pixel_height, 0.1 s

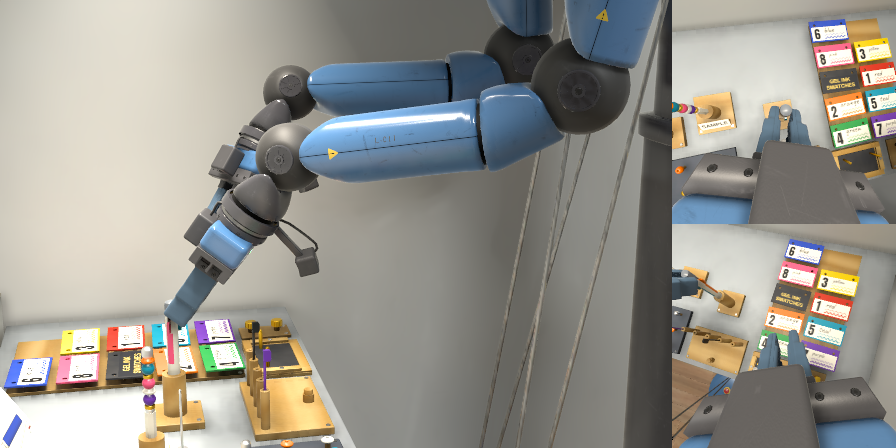R -168 355 1357, -47 81 -35, -60 0 80, 14. L -180 390 1154, -57 81 8, 14 0 99, 14. Base. Camera 531, 0 24 97, 100 0 0

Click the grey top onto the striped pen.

R210235175500500500500 L182309138500466499486 B500500500
